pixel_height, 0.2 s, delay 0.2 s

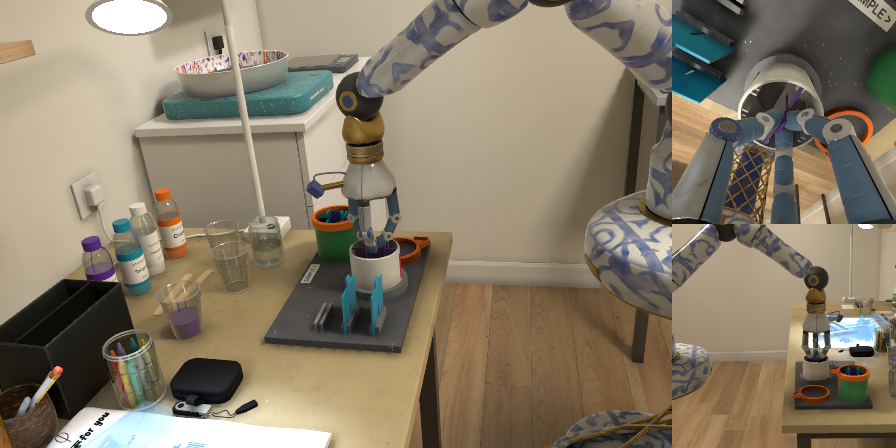R 13 467 940, 0 100 -3, 27 3 96, 0, tips 0 -10 146, 6 4 145, -6 4 145. Camera 566, -5 41 91, 99 11 0

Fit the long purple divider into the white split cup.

R373242098t500515491i494490494m508492494
